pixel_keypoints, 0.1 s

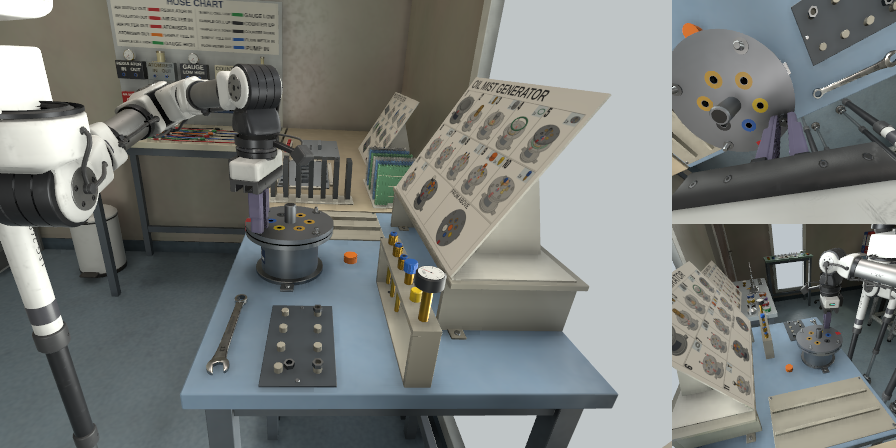R -133 -1 659, -5 92 40, -21 38 -90, 12. Camera 1237, 5 -92 -40

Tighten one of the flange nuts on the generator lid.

R420397499430491507415506491
